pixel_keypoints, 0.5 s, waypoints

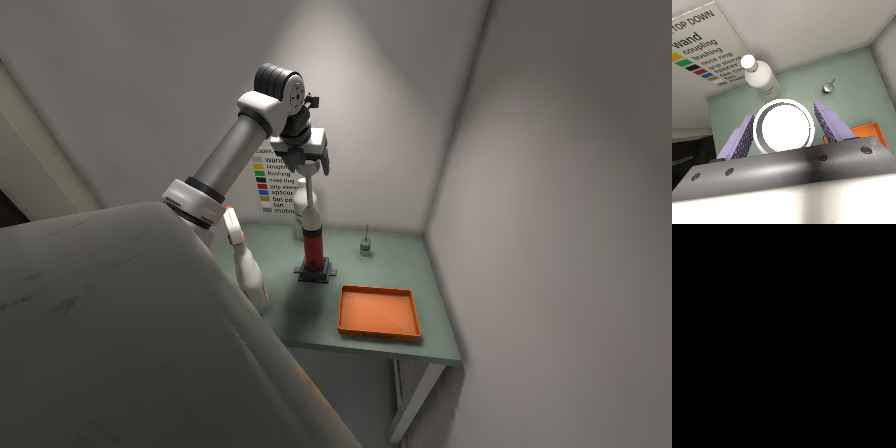R -69 -143 578, 10 34 93, 98 11 -15, 80. Base. Head 46 35. Camera 1479, 0 -82 -57

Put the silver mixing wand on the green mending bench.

R443360568472408542480429430 B500500500
